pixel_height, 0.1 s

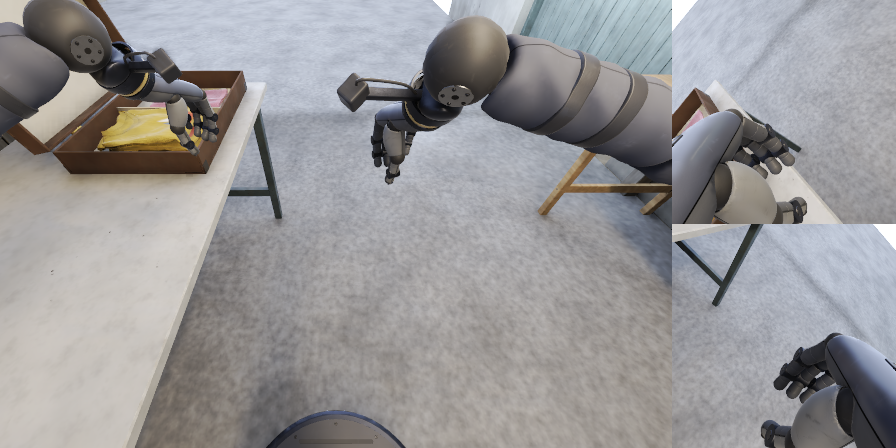R 84 293 385, 0 100 0, -19 0 98, 30, tips 15 24 124, 21 70 125, 4 69 125, -12 70 122, -28 72 109. L -252 292 464, 0 100 0, -33 0 -94, 31, tips 15 -24 125, 21 -69 126, 4 -69 125, -13 -70 121, -28 -71 109. Base. Head 0 49. Camera 486, 0 75 66, 100 0 0

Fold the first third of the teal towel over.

R385167192500500500499t500499500i500500500m500500500l500500500 L201140193500500500500t499500499i500500500m500500500r500500500l500500500 B453500500
